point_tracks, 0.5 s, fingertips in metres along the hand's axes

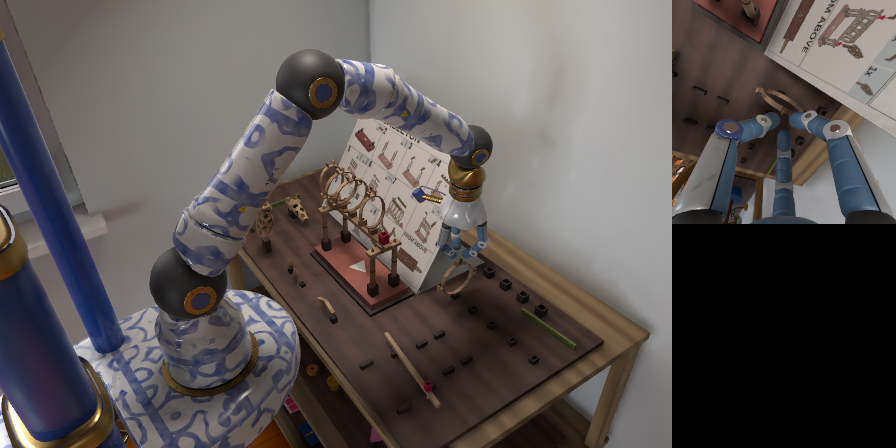R 250 52 1092, 7 74 67, 85 -40 35, 14, tips 0 -15 147, 13 8 147, -13 8 146. Base. Camera 833, -6 -82 -57
0: (462.7, 203.7, 1.011)
1: (451.0, 252.1, 1.086)
2: (463.9, 245.1, 1.098)
3 thumb: (0.000, -0.015, 0.147)
4 index: (0.013, 0.008, 0.147)
5 middle: (-0.013, 0.008, 0.146)
base: (0.000, 0.000, 0.000)

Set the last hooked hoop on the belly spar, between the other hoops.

0: (461.0, 208.3, 1.019)
1: (450.1, 255.9, 1.094)
2: (462.9, 248.8, 1.106)
4 index: (0.013, 0.008, 0.146)
